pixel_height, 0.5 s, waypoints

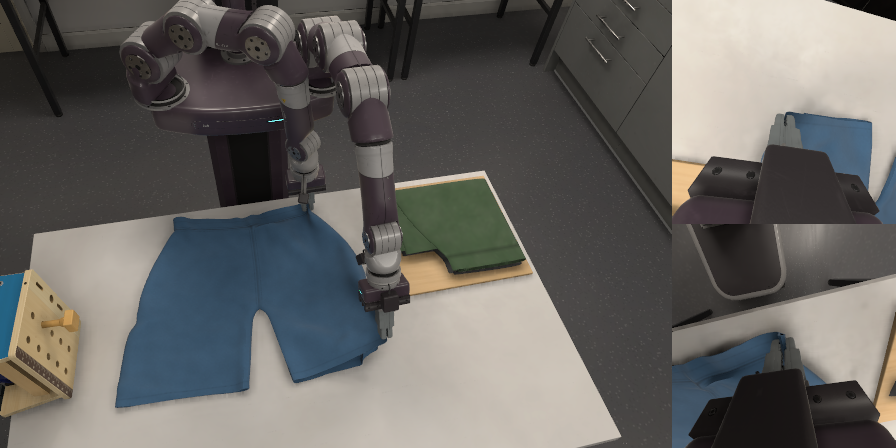R -19 1109 887, 5 100 1, 98 -5 19, 8. L 156 1038 497, 11 89 -45, -97 -1 -25, 3. Base. Camera 1139, 4 80 60, 100 -5 0

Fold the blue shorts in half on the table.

R305200046500500500496 L383321135500501499501 B500500500
